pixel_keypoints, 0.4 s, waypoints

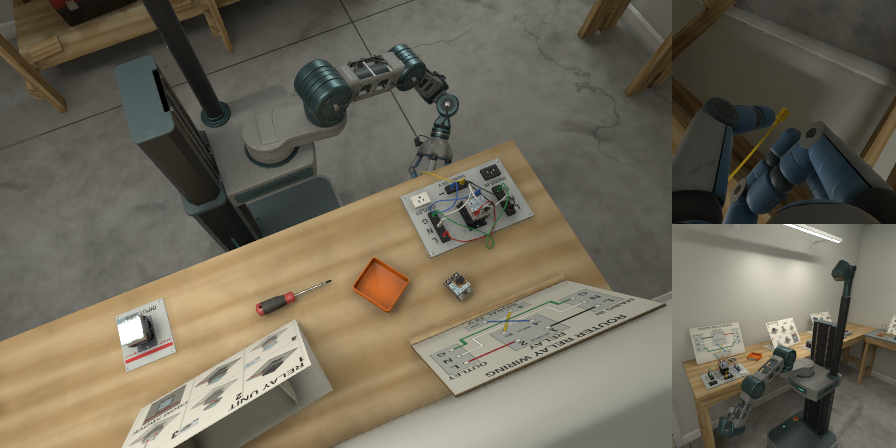R 294 -121 1466, -22 96 19, 95 25 -18, 33, tips 0 -26 158, -23 0 98, 0 26 157, 11 0 135. Base. Camera 1996, -7 -38 -92

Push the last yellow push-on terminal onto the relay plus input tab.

R596405498577455499595463497t500500500i499500501m500499500r502500498 B500500500
